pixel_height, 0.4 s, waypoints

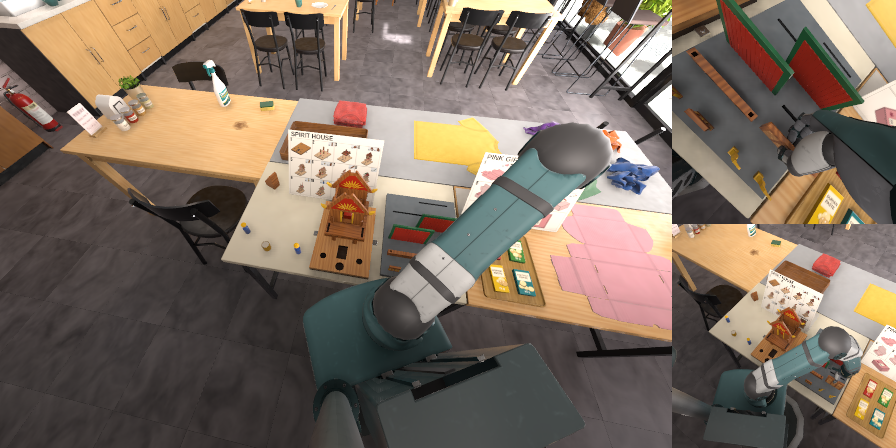R 447 778 334, -5 80 -60, 7 60 80, 1, tips 20 60 115, 22 75 98, 5 78 105. Base. Head -17 58. Camera 864, 0 85 53, 100 0 0

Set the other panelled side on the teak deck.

R456257093500500500499t504519485i500498500m500498500 B500500500
